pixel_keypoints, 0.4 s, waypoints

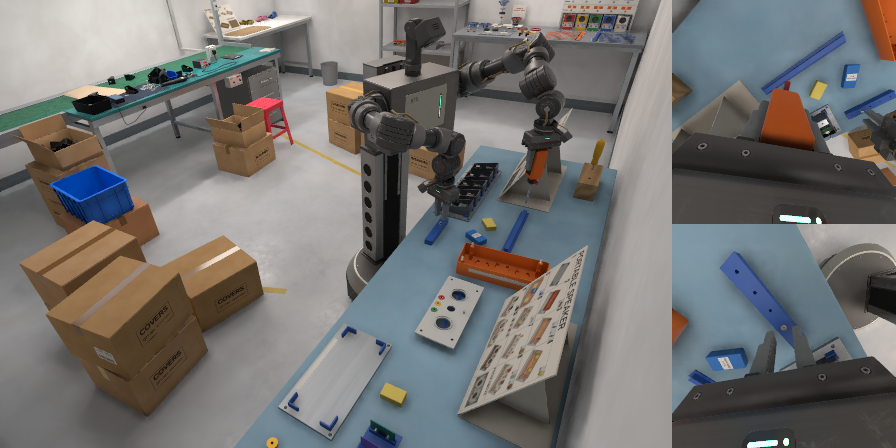R 382 -34 1524, 6 82 57, -53 -46 71, 24. L 671 -197 1407, 6 82 57, -98 14 -11, 42. Base. Camera 931, -6 -82 -57

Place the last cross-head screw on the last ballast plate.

R606452511607499510599491510 L705361500690412500705409499 B500500500
